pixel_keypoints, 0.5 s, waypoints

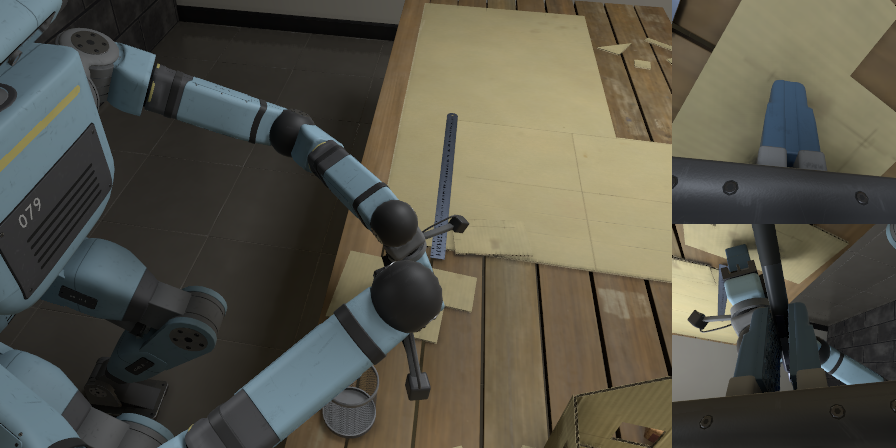R 80 115 781, 3 22 97, -93 36 -5, 11. L 161 108 1052, 38 63 68, 16 68 -72, 0. Camera 823, 0 -73 -69

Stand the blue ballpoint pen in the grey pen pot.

R507672463527640468511636474 L566528502588594500585579503
